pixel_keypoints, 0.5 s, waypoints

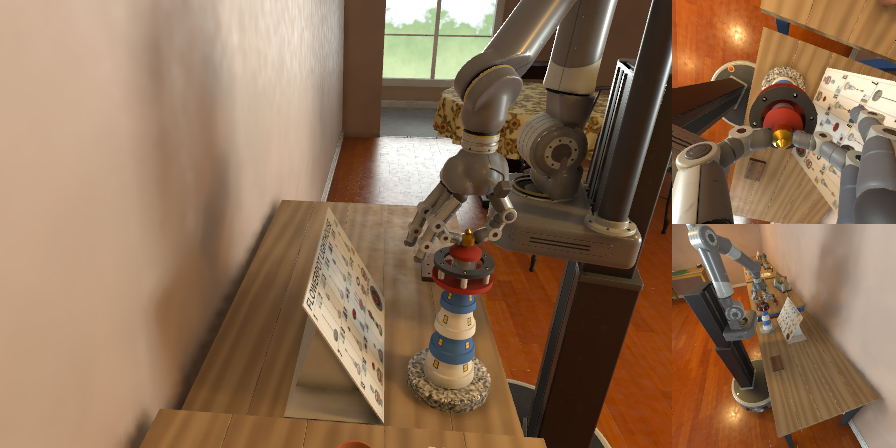R 237 31 911, -1 90 43, -99 6 -15, 21, tips 0 -25 158, 30 95 176, 0 19 160, -30 94 176. Base. Camera 759, 1 -90 -43

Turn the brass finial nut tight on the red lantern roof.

R637432499635528486622520512t500506498i500500500m500492497r500500500 B500500500
